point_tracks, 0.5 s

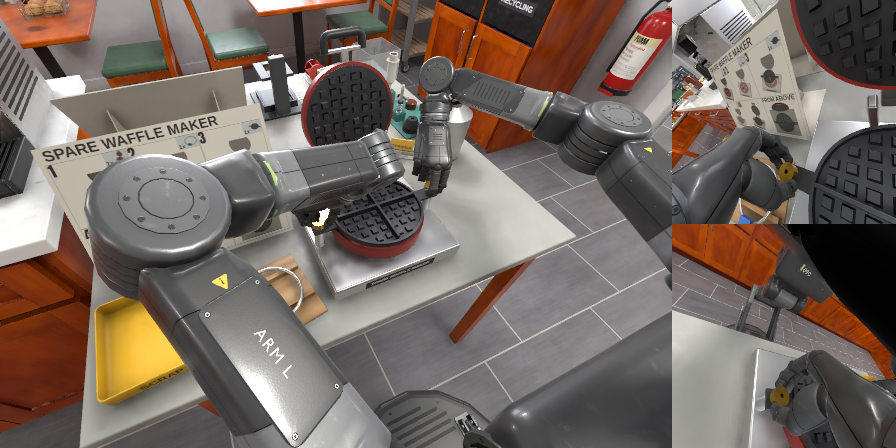R 217 -90 716, -1 65 76, -5 76 -65, 20, tips 16 29 124, 24 64 126, 6 64 125, -10 43 56, -22 42 51. L -36 -6 645, -1 63 77, 94 27 -21, 20, tips 15 -29 124, 24 -64 125, 5 -64 125, -11 -42 56, -22 -42 51. Base. Camera 1394, 0 -64 -77
0: (444.0, 139.2, 0.624)
1: (428.5, 177.9, 0.729)
2: (431.1, 189.8, 0.703)
3: (0.016, 0.029, 0.124)
4: (0.024, 0.064, 0.126)
5: (0.006, 0.064, 0.125)
6: (-0.010, 0.043, 0.056)
7: (-0.022, 0.042, 0.051)
10: (315.1, 176.5, 0.552)
11: (326.5, 222.6, 0.641)
12: (308.7, 217.4, 0.649)
13: (0.015, -0.029, 0.124)
14: (0.024, -0.064, 0.125)
15: (0.005, -0.064, 0.125)
16: (-0.011, -0.042, 0.056)
17: (-0.022, -0.042, 0.051)
base: (0.000, 0.000, 0.000)

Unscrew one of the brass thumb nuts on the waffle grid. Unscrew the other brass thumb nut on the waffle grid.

0: (443.5, 139.4, 0.623)
1: (427.4, 180.0, 0.723)
2: (432.0, 187.5, 0.707)
3: (0.016, 0.045, 0.119)
4: (0.022, 0.055, 0.123)
5: (0.006, 0.057, 0.122)
6: (-0.010, 0.043, 0.055)
7: (-0.021, 0.042, 0.051)
10: (315.3, 175.9, 0.552)
11: (323.6, 220.0, 0.644)
12: (311.7, 219.3, 0.645)
13: (0.017, -0.045, 0.119)
14: (0.022, -0.055, 0.122)
15: (0.006, -0.057, 0.122)
16: (-0.011, -0.043, 0.056)
